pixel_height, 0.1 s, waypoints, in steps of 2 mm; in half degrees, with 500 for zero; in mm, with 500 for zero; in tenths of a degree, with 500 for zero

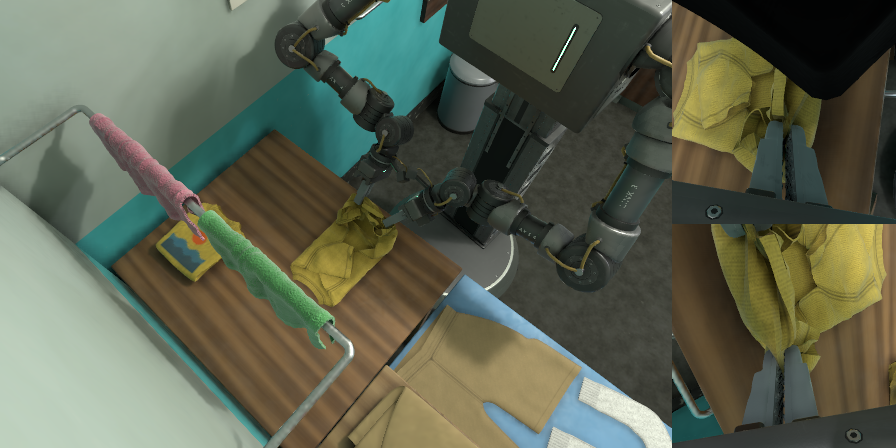R 43 1043 614, -39 82 -42, -56 -57 -60, 4. L 118 1042 545, -69 72 -4, 56 57 60, 5. Base. Camera 1882, -2 89 46, 100 2 0

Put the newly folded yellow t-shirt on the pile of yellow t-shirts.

R363196411501500499496 L392218412495499503495 B500500500
